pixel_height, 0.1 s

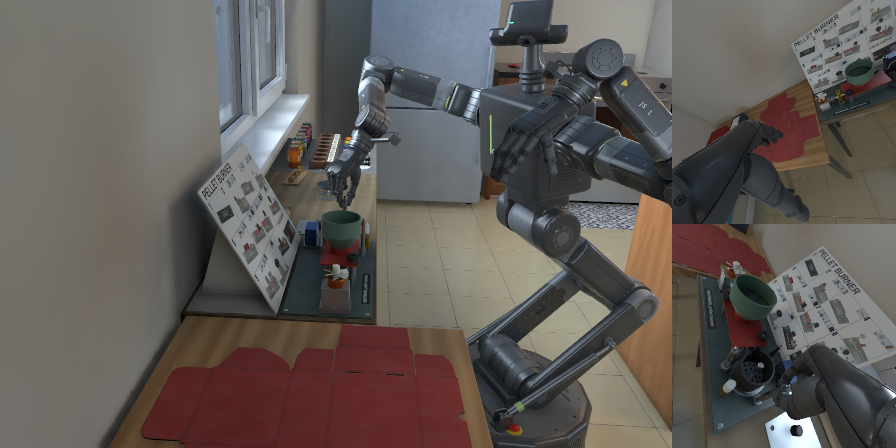R 34 509 1478, 0 100 -1, -75 -1 -66, 0, tips 15 36 124, 16 58 126, 7 45 62, -10 42 56, -22 42 51. L 351 296 1054, 0 100 0, 96 0 28, 96, tips 15 12 123, 21 -106 124, 4 -106 125, -13 -107 122, -28 -104 102. Base. Camera 630, 1 36 93, 100 -2 0

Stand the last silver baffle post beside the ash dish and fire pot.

R344203116500500501501t502511497i502489496m500500500r499501500l500500500 L523170333 B500500500
